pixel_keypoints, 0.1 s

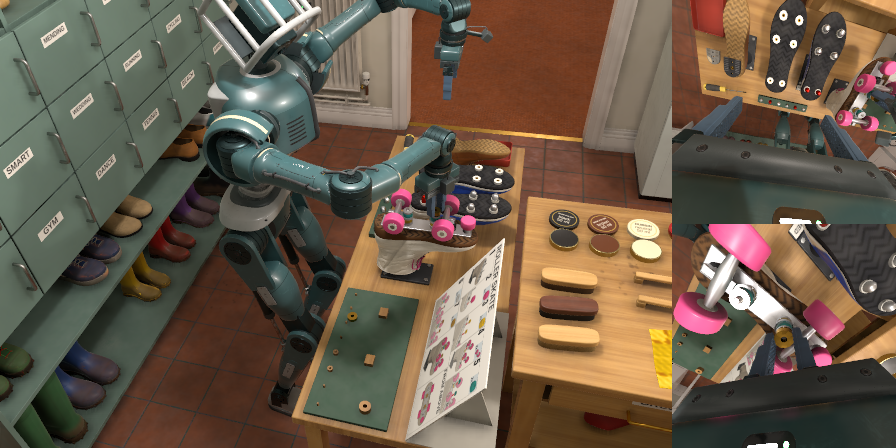R 255 -38 1555, 7 75 66, 78 -45 43, 24. L 307 -376 1636, 7 75 66, -27 65 -71, 110. Base. Camera 1257, -7 -75 -66

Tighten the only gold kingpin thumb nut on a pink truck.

R600420500591478505605474495 L615228500
